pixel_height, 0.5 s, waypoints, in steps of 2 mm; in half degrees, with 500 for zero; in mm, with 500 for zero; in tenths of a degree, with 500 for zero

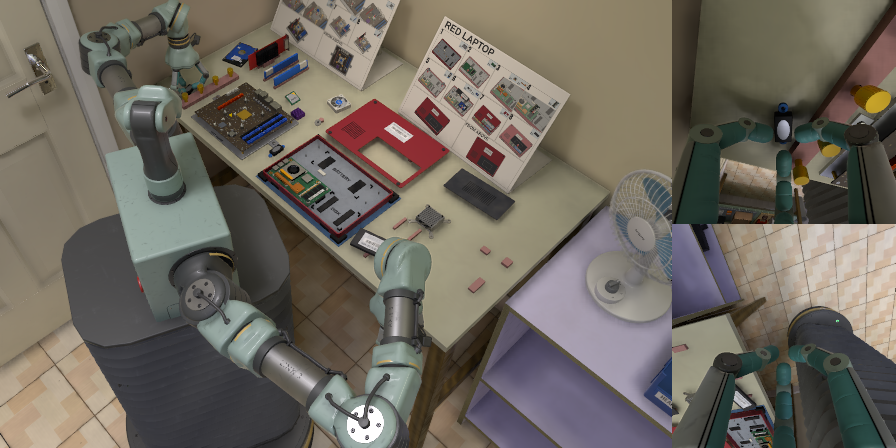R 124 1146 626, 0 100 0, -100 0 2, 13, tips 0 -15 146, 13 7 146, -13 7 147. L -420 1321 1527, 0 99 -11, 99 2 16, 27, tips 0 21 132, 19 -11 133, -19 -11 133. Base. Camera 2136, 1 79 61, 100 -1 0

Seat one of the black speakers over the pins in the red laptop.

R391332495500500500501t500500500i500500500m500500500 L187090403500500499498t500497500i498501500m502501500 B500500500
